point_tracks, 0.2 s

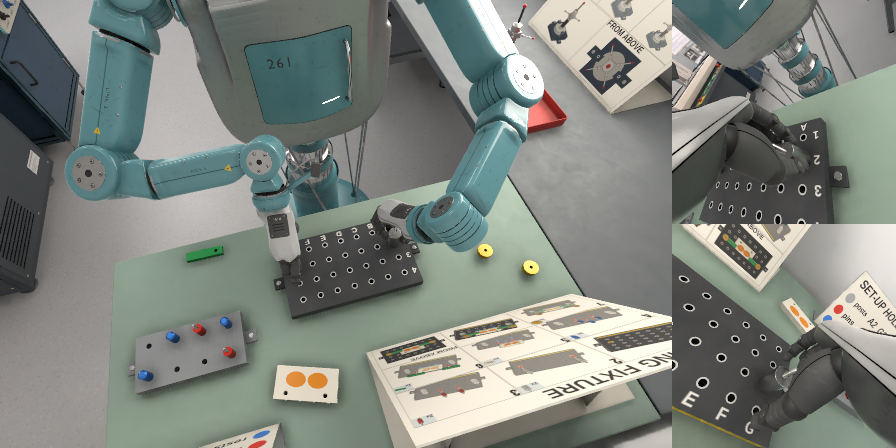R -84 74 733, 4 50 86, 14 85 -50, 54, tips 15 -3 125, 15 90 126, 6 43 75. L 118 24 752, 4 50 86, 72 59 -37, 19, tips 23 -29 124, 24 -64 126, 5 -61 126. Base. Camera 719, -4 -50 -86
0: (282.9, 230.8, 0.629)
1: (291.4, 243.7, 0.751)
2: (294.3, 277.5, 0.714)
3: (0.015, -0.003, 0.125)
4: (0.015, 0.090, 0.126)
5: (0.006, 0.043, 0.075)
10: (399.7, 202.4, 0.648)
11: (400.5, 240.5, 0.745)
12: (385.7, 229.1, 0.759)
13: (0.023, -0.029, 0.124)
14: (0.024, -0.064, 0.126)
15: (0.005, -0.061, 0.126)
base: (0.000, 0.000, 0.000)

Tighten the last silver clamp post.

0: (282.8, 230.5, 0.628)
1: (291.6, 246.4, 0.747)
2: (294.0, 274.2, 0.716)
3: (0.015, 0.008, 0.125)
4: (0.015, 0.080, 0.126)
5: (0.006, 0.043, 0.074)
10: (400.2, 201.6, 0.648)
11: (401.8, 240.2, 0.744)
12: (386.1, 228.2, 0.759)
13: (0.022, -0.028, 0.124)
14: (0.024, -0.067, 0.126)
15: (0.005, -0.063, 0.125)
